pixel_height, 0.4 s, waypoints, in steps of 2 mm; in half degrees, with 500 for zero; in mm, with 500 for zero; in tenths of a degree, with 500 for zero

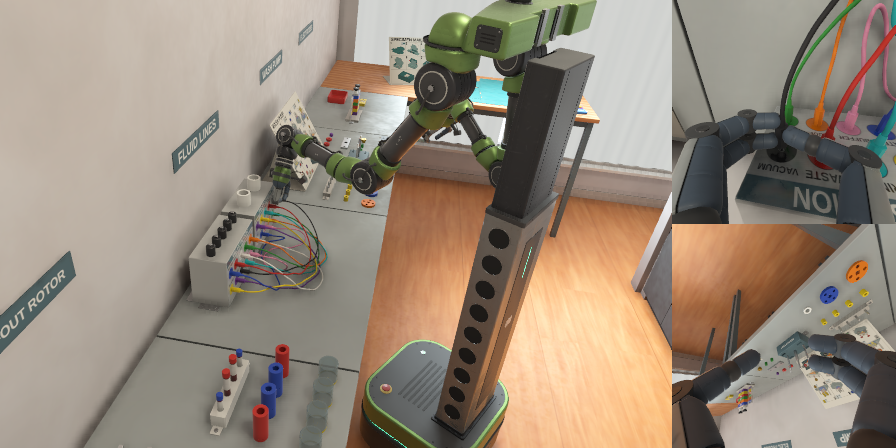R 423 808 1950, -40 88 26, -76 -16 -63, 47, tips 0 -33 130, 12 32 131, -12 31 130. L -135 945 1634, -7 99 15, -21 14 -97, 2, tips 0 7 125, 12 -12 130, -12 -12 130. Base. Camera 1895, 4 53 85, 100 -7 0

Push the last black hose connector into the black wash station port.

R430139544500500500501t500499500i500500500m500500500 L272200476500499497498t500482487i500518488m500519489 B500500500
